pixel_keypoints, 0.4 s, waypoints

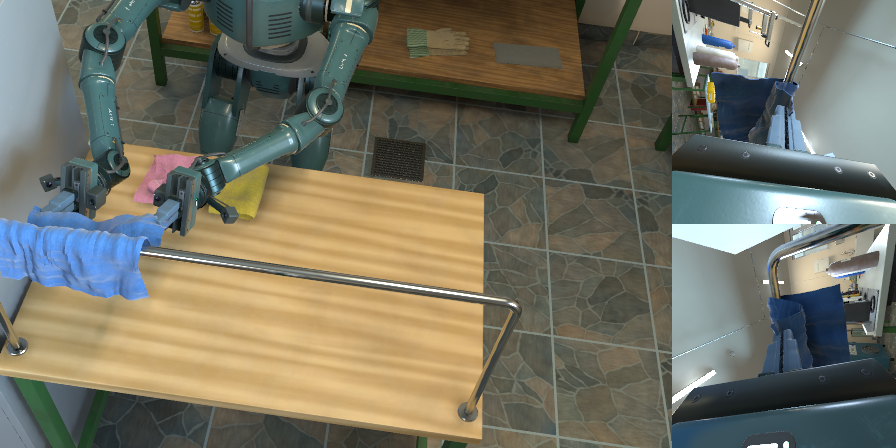R -477 -15 1302, -23 42 -88, -18 87 46, 2. L -298 -1 1307, -25 41 -88, 20 -86 -46, 2. Base. Camera 2210, 7 -61 -79

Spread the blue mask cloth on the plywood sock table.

R251444500214478501214491499 L351457500322491501321504499 B470497508
